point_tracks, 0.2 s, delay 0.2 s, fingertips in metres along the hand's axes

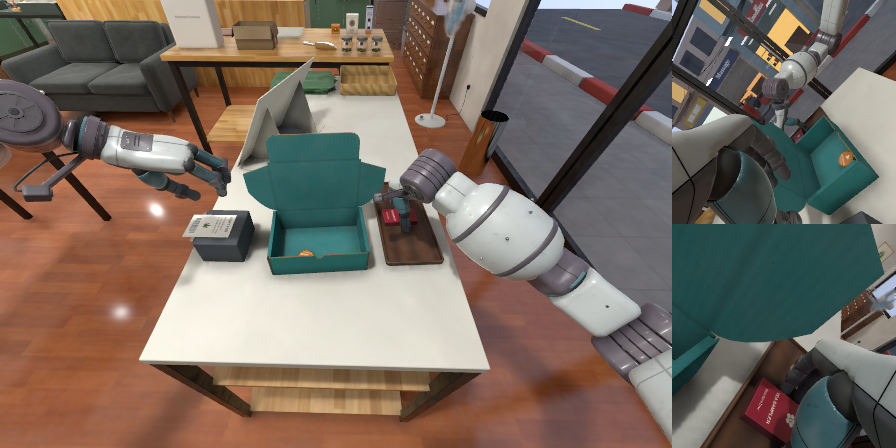R 188 -27 770, 16 67 72, -6 -73 69, 75, tips 21 10 153, 30 105 154, 5 106 154. L -264 -69 538, 22 37 90, -96 24 13, 40, tips 22 -28 153, 30 -88 155, 6 -88 154. Base. Head 0 47. Camera 1373, 0 -68 -73
0: (400.7, 181.4, 0.683)
1: (403.6, 225.8, 0.737)
2: (396.1, 202.9, 0.802)
3 thumb: (0.021, 0.010, 0.153)
4 index: (0.030, 0.105, 0.154)
5 middle: (0.005, 0.106, 0.154)
10: (156.1, 153.2, 0.429)
11: (191.9, 192.9, 0.542)
12: (218.3, 185.4, 0.534)
13 thumb: (0.022, -0.028, 0.153)
14 index: (0.030, -0.088, 0.155)
15 middle: (0.006, -0.088, 0.154)
base: (0.000, 0.000, 0.000)
head: (-0.002, 0.822)

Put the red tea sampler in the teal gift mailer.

0: (400.7, 181.9, 0.684)
1: (402.9, 224.1, 0.744)
2: (396.7, 204.8, 0.798)
3 thumb: (0.021, 0.020, 0.153)
4 index: (0.030, 0.097, 0.154)
5 middle: (0.006, 0.097, 0.154)
10: (156.2, 153.4, 0.429)
11: (192.1, 192.9, 0.542)
12: (218.3, 185.5, 0.534)
head: (-0.004, 0.821)
